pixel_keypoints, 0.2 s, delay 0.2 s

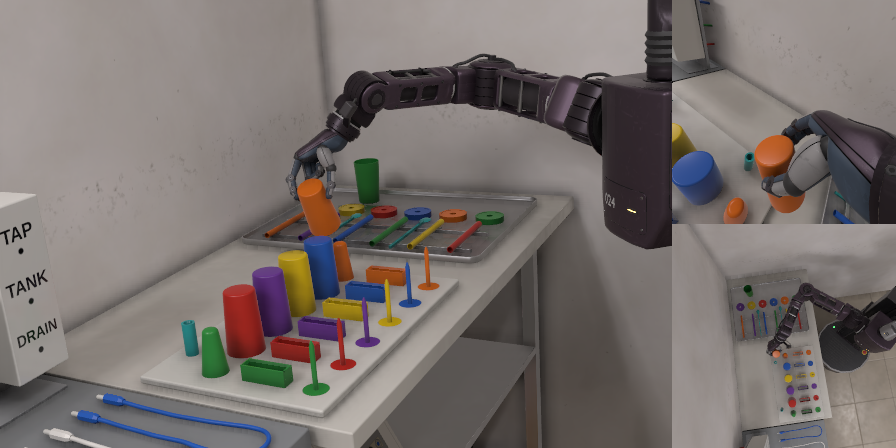R -42 -54 1555, 0 100 -9, -94 3 33, 43, tips 13 9 104, 20 65 105, 5 65 105, -9 35 47, -18 35 43. Base. Camera 555, -9 -95 -29

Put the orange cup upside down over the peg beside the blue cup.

R495348503503437482476439477t501515498i499494499m500492498r500500500l500500500 B500500500
